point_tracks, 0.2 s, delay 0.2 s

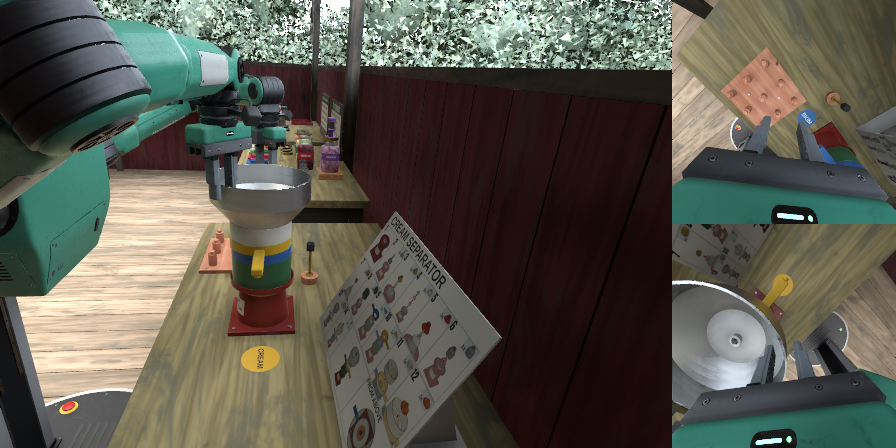R -207 -61 726, -5 93 36, -52 29 -80, 27. L -193 -149 1096, -6 93 37, 76 28 -59, 39. Base. Camera 537, 6 -93 -37
0: (218.4, 122.8, 0.683)
1: (231.6, 186.9, 0.745)
2: (212.3, 192.6, 0.707)
10: (265.1, 125.0, 1.052)
11: (272.3, 171.4, 1.078)
12: (258.4, 167.1, 1.113)
base: (0.000, 0.000, 0.000)

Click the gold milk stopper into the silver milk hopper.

0: (215.1, 99.9, 0.649)
1: (229.1, 169.1, 0.711)
2: (208.8, 174.0, 0.673)
10: (287.9, 145.0, 1.039)
11: (295.9, 191.0, 1.071)
12: (278.1, 186.9, 1.095)
